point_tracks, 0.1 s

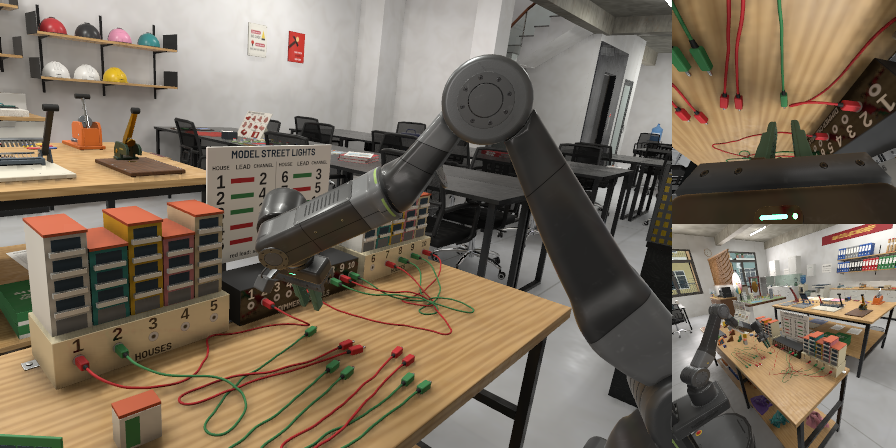R -49 152 910, 17 74 65, -87 -19 45, 20. Base. Camera 466, 8 -96 -26
0: (296.3, 258.0, 0.832)
1: (318.7, 302.9, 0.901)
2: (301.6, 297.4, 0.919)
base: (0.000, 0.000, 0.000)

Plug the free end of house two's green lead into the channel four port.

0: (296.0, 261.4, 0.835)
1: (318.8, 305.7, 0.904)
2: (301.7, 300.2, 0.922)
